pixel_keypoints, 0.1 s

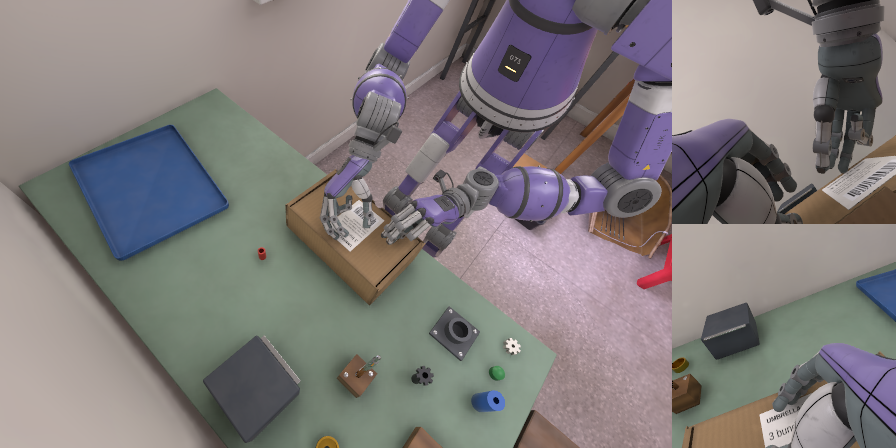R 38 4 673, 28 91 30, -95 31 -5, 41, tips 15 23 124, 24 70 125, 11 90 129, -10 40 66. L 116 26 677, -72 65 23, 42 15 89, 19, tips 15 -31 124, 23 -65 126, 6 -65 125, -10 -40 66. Base. Camera 686, 11 -52 -85

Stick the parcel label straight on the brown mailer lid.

R509413527536489527514500530t500500500i500500500m495486499r500500500 L600461505557521514550516496t501514502m500499500r500500500 B500500500
